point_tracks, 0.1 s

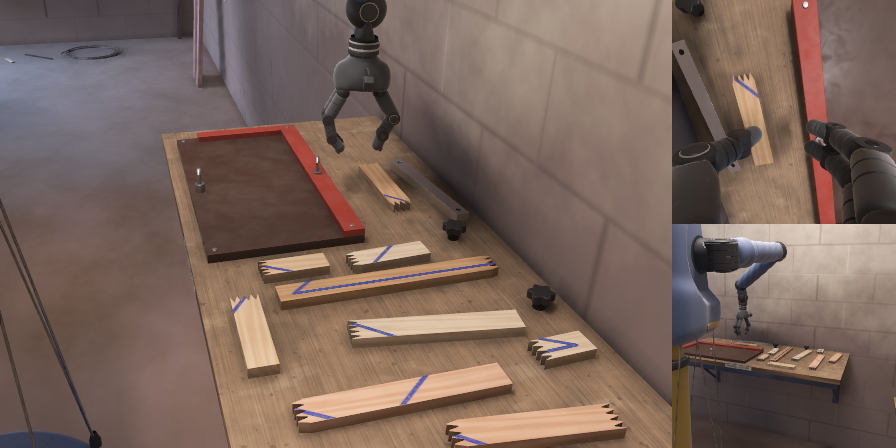R 45 -170 1432, -4 88 47, -100 -1 -8, 57, tips 0 -41 177, 15 39 178, -15 39 178. Base. Camera 1475, 2 -88 -48
0: (360.7, 82.4, 1.375)
1: (375.9, 140.0, 1.435)
2: (338.4, 139.3, 1.429)
3: (0.000, -0.041, 0.177)
4: (0.015, 0.039, 0.178)
5: (-0.015, 0.039, 0.178)
base: (0.000, 0.000, 0.000)

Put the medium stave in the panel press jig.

0: (381.7, 91.1, 1.399)
1: (396.1, 145.9, 1.464)
2: (360.4, 148.3, 1.447)
4: (0.015, 0.040, 0.178)
5: (-0.015, 0.040, 0.178)
